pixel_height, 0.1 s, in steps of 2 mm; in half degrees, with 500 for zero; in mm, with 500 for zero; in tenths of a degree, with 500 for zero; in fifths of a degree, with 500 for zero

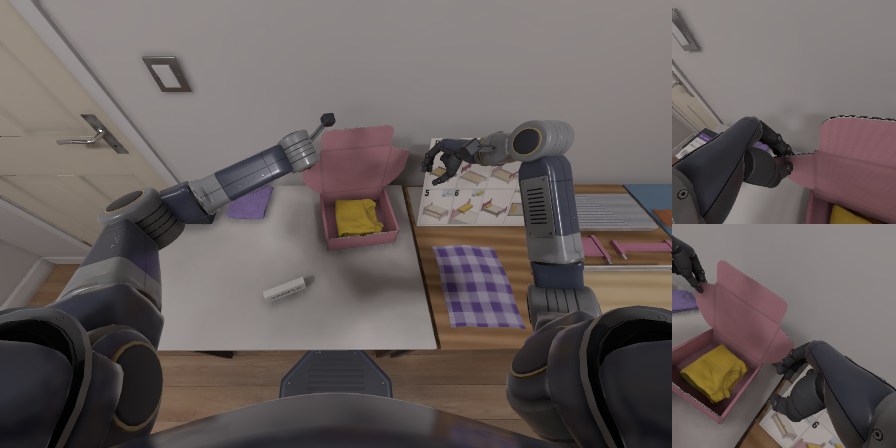R 253 435 448, -22 97 4, -27 -10 96, 29, tips 15 25 124, 24 69 126, 6 69 125, -10 40 66, -21 39 59. L -89 480 539, 27 90 34, 70 6 -71, 0, tips 13 -39 124, 23 -50 125, 8 -55 126, -10 -42 56, -22 -42 51. Base. Head 0 56. Camera 1487, 0 83 56, 100 0 0

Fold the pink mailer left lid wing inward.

R432174526500501501501t500501500i500500500m500500500r500500500l500500500 L307164502500490499500t505486496i499504499m498513494r500499499l500500500 B500500500
